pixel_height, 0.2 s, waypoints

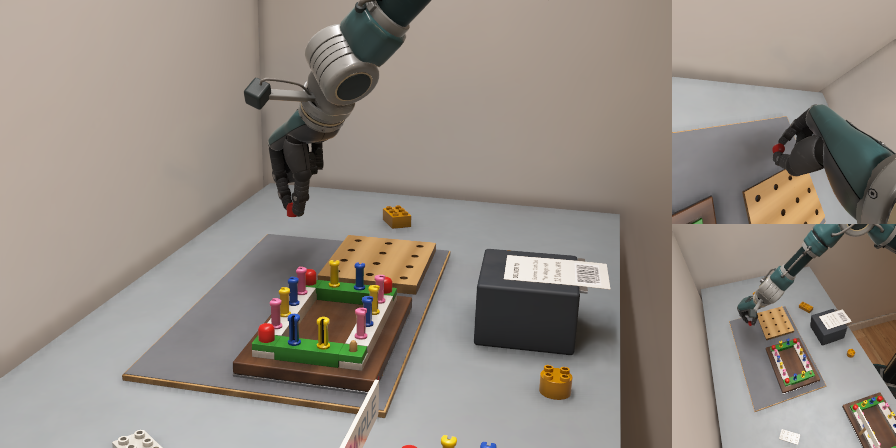R -58 342 1078, 1 100 1, -50 0 86, 4, tips 14 34 125, 15 60 126, 7 44 64, -10 41 58, -21 41 53. Base. Camera 443, 0 33 95, 100 0 0

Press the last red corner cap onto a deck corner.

R303218101499500500496t501508498i501493498m500500500r500500500l501499501 B500500500
